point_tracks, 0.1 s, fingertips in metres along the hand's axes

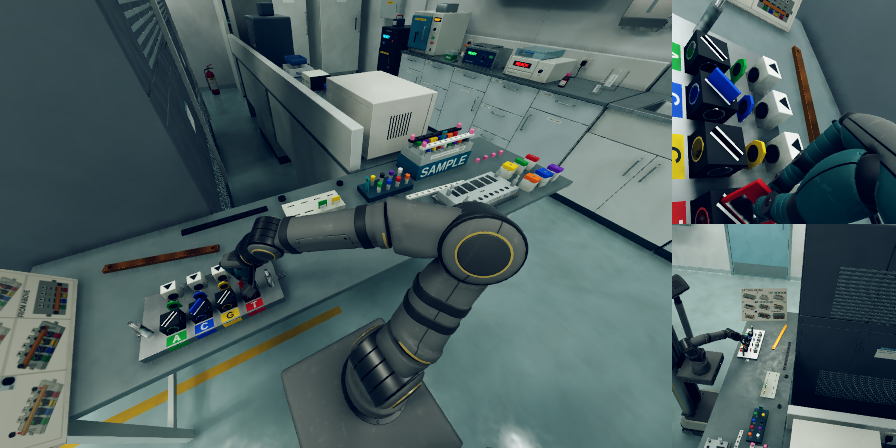R -228 132 545, -3 67 74, -94 -26 20, 0, tips 14 32 105, 14 44 106, 5 37 55. Base. Camera 584, 0 -70 -72
0: (225.0, 248.1, 0.456)
1: (244.8, 278.4, 0.543)
2: (237.7, 275.8, 0.547)
3 thumb: (0.014, 0.032, 0.105)
4 index: (0.014, 0.044, 0.106)
5 middle: (0.005, 0.037, 0.055)
base: (0.000, 0.000, 0.000)

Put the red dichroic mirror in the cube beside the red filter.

0: (225.9, 249.5, 0.460)
1: (245.4, 279.4, 0.547)
2: (238.4, 276.9, 0.551)
3 thumb: (0.016, 0.042, 0.102)
4 index: (0.016, 0.035, 0.103)
